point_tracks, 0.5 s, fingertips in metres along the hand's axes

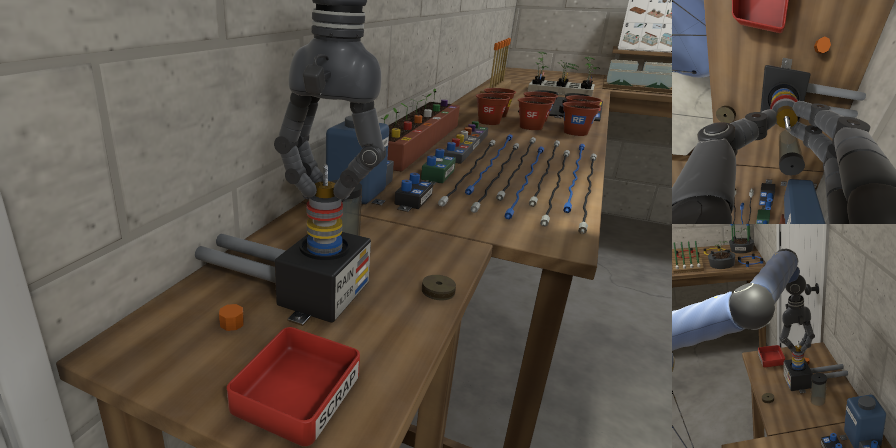R -10 -55 650, -6 90 44, -93 -21 30, 17, tips 0 -20 176, 15 21 178, -15 18 178. Camera 398, 2 -91 -42
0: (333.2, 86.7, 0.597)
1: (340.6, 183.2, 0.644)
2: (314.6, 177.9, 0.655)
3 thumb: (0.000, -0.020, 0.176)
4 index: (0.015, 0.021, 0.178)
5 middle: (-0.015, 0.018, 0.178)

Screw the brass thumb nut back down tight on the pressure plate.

0: (331.8, 86.4, 0.603)
1: (345.1, 178.8, 0.662)
2: (307.4, 181.8, 0.643)
3 thumb: (0.000, -0.028, 0.176)
4 index: (0.015, 0.028, 0.178)
5 middle: (-0.015, 0.028, 0.178)
